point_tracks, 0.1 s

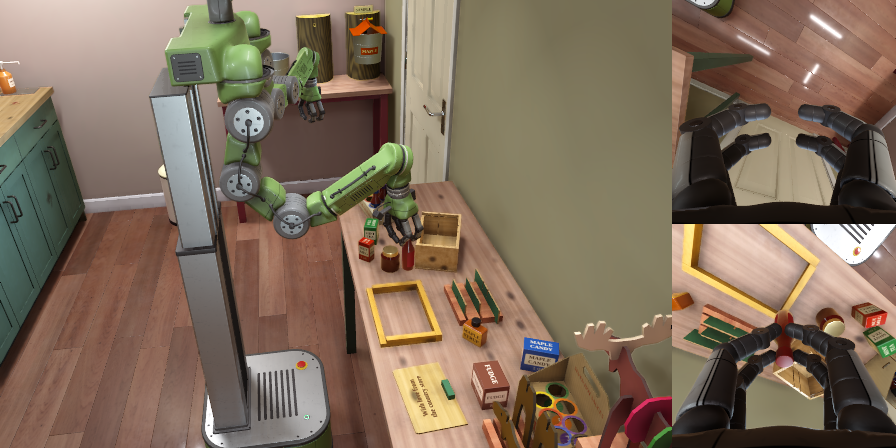R 189 38 1583, 16 80 58, -63 -37 68, 2, tips 18 -9 145, 18 9 144, -18 17 147, -18 -17 147. L -100 -427 2352, 4 85 52, -54 -42 73, 26, tips 19 21 131, 18 -21 130, -18 -22 130, -18 22 131. Base. Camera 1879, -4 -85 -52
0: (398.9, 201.3, 1.513)
1: (405.8, 238.2, 1.575)
2: (400.2, 235.0, 1.590)
3: (0.018, -0.009, 0.145)
4: (0.018, 0.009, 0.144)
5: (-0.018, 0.017, 0.147)
6: (-0.018, -0.017, 0.147)
10: (308.9, 91.4, 2.290)
11: (307.9, 118.0, 2.369)
12: (313.6, 121.2, 2.335)
13: (0.019, 0.021, 0.131)
14: (0.018, -0.021, 0.130)
15: (-0.018, -0.022, 0.130)
16: (-0.018, 0.022, 0.131)
base: (0.000, 0.000, 0.000)

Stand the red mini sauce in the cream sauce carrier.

0: (399.6, 185.6, 1.560)
1: (406.0, 221.8, 1.623)
2: (401.3, 219.1, 1.637)
3: (0.018, -0.003, 0.142)
4: (0.018, 0.000, 0.140)
5: (-0.018, 0.001, 0.141)
6: (-0.018, -0.001, 0.141)
10: (308.9, 91.4, 2.289)
11: (307.9, 118.0, 2.369)
12: (313.6, 121.2, 2.335)
13: (0.019, 0.022, 0.131)
16: (-0.018, 0.022, 0.130)
